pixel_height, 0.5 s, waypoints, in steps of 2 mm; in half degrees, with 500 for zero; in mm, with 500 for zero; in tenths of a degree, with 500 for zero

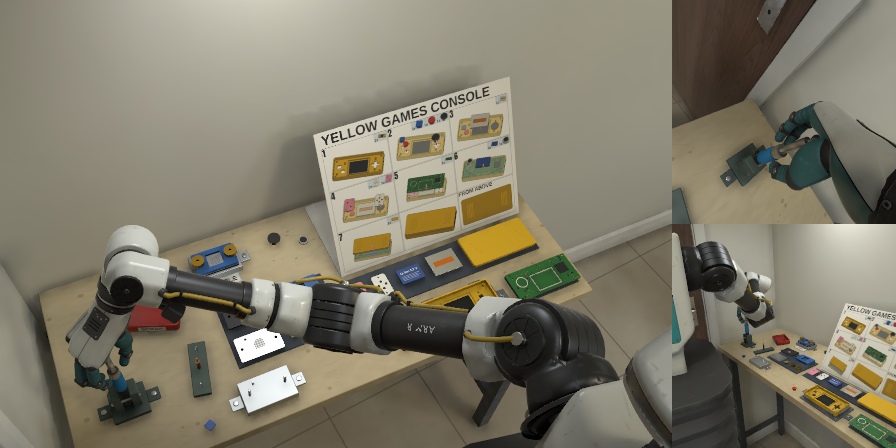R -317 1056 483, 0 100 0, -62 1 -79, 26, tips 15 26 124, 24 67 125, 6 67 125, -10 40 65, -21 39 59. Base. Camera 1993, 3 80 60, 100 -4 0

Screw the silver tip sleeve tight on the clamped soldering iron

R112369469499459500500t500500500i500500500m500500500r500500501l500500500 B500500500
